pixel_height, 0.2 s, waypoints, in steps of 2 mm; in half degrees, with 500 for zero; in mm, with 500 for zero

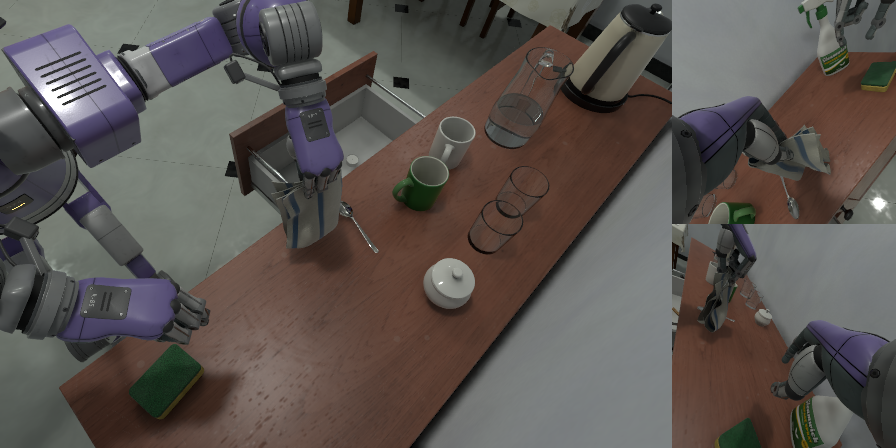R -155 511 155, 26 97 2, 96 -26 8, 21, tips 15 22 124, 15 73 125, 7 43 74, -10 40 66. L -2 508 374, 0 100 0, -42 0 91, 0, tips 14 -37 125, 17 -53 126, 6 -45 63, -10 -43 56. Camera 1545, 7 85 52, 100 -8 0

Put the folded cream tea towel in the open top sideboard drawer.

R181321517500500500501t500500500i500500500m500501499r500500500 L307187518500500500501t502481493i502517493m500500501r500500501
